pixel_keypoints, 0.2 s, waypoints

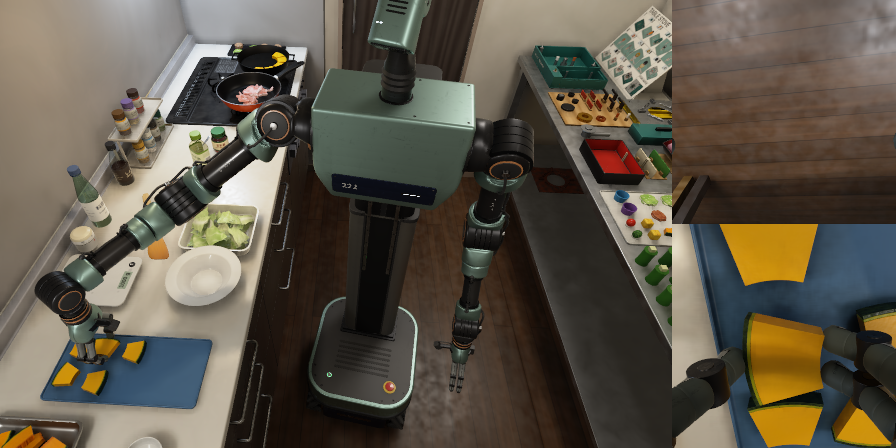R -573 301 1054, -1 68 73, -7 73 -68, 43, tips 0 -30 145, 12 29 146, -12 30 146. L 403 482 1429, 6 76 65, 24 -64 73, 126, tips 0 75 145, 12 -74 147, -12 -74 147. Base. Camera 1875, 1 -68 -73

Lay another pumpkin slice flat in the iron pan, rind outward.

R243636479271661476258686486t500505499i500496499m500496499 L623682500619685500617742500 B500500500
